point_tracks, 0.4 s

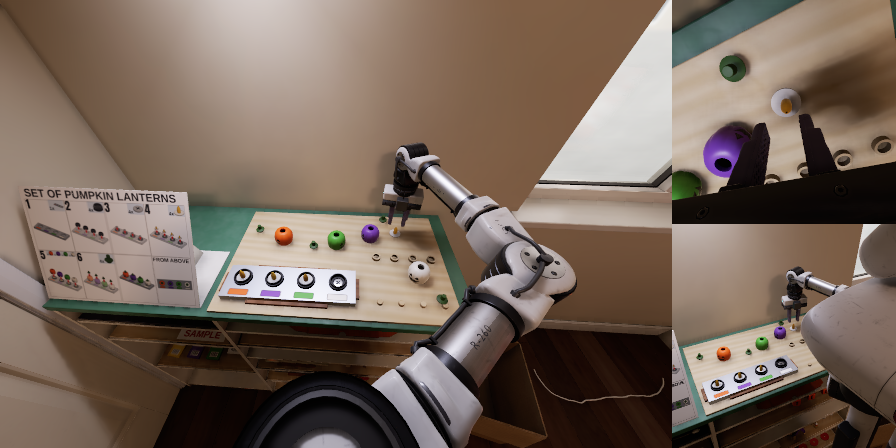R 198 -9 738, 1 73 68, 97 16 -18, 30. Base. Camera 1449, 0 -73 -68
0: (403.1, 189.3, 0.656)
1: (387.9, 218.9, 0.743)
2: (403.7, 221.4, 0.733)
base: (0.000, 0.000, 0.000)

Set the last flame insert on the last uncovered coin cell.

0: (403.9, 190.4, 0.663)
1: (388.9, 219.5, 0.750)
2: (404.5, 221.9, 0.740)
